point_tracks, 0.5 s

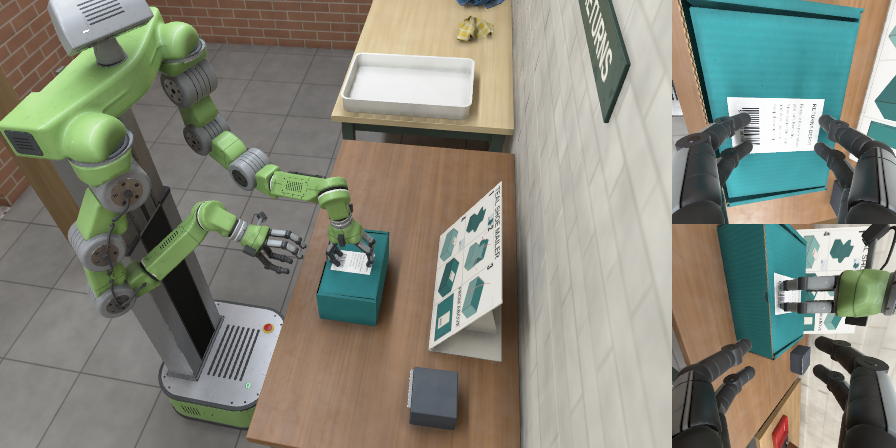R -117 93 1448, 86 45 23, 46 -52 -72, 70, tips 18 -43 147, 18 43 147, -18 43 147, -18 -43 146. L 51 97 1503, 23 69 68, 95 -1 -31, 75, tips 18 46 146, 18 -45 146, -18 -45 146, -18 45 147. Base. Camera 1305, -6 -68 -73
0: (252.8, 237.4, 1.421)
1: (285.7, 264.5, 1.480)
2: (298.9, 248.8, 1.416)
3: (0.018, -0.043, 0.147)
4: (0.018, 0.043, 0.147)
5: (-0.018, 0.043, 0.147)
6: (-0.018, -0.043, 0.146)
10: (343.6, 228.1, 1.421)
11: (369.1, 257.2, 1.488)
12: (337.1, 256.9, 1.518)
13: (0.018, 0.046, 0.146)
14: (0.018, -0.045, 0.146)
15: (-0.018, -0.045, 0.146)
16: (-0.018, 0.045, 0.147)
base: (0.000, 0.000, 0.000)

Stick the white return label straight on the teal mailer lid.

0: (253.6, 238.0, 1.421)
1: (286.4, 265.1, 1.480)
2: (299.7, 249.5, 1.415)
6: (-0.018, -0.044, 0.147)
10: (334.8, 202.8, 1.427)
11: (363.0, 232.0, 1.490)
12: (331.7, 233.5, 1.524)
